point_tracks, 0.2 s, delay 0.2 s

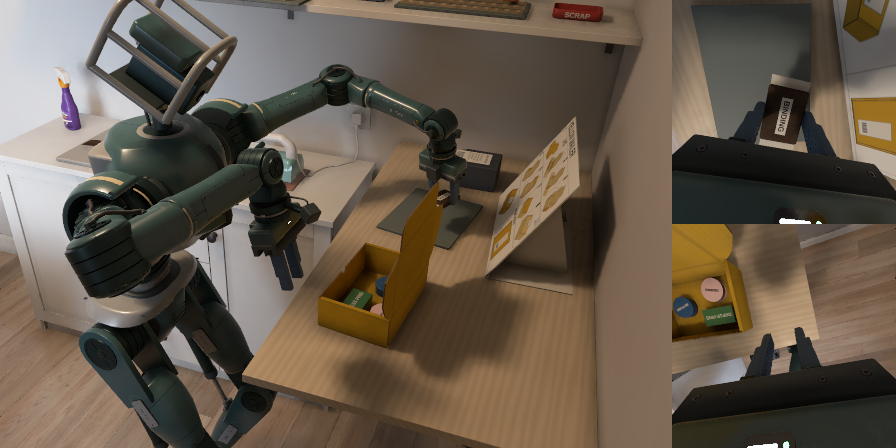R -78 94 1080, 21 89 41, -37 46 -81, 30. L 272 -72 1548, 15 74 65, 70 38 -60, 52. Base. Camera 1726, 3 -86 -51
0: (273.1, 215.2, 1.031)
1: (296.7, 268.9, 1.100)
2: (284.2, 284.0, 1.060)
10: (441.2, 155.4, 1.469)
11: (454.8, 199.3, 1.526)
12: (431.7, 189.2, 1.569)
base: (0.000, 0.000, 0.000)

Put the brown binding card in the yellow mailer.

0: (273.1, 215.1, 1.031)
1: (296.7, 268.8, 1.100)
2: (284.2, 283.9, 1.059)
10: (420.6, 164.0, 1.404)
11: (434.1, 212.2, 1.450)
12: (418.0, 199.8, 1.501)
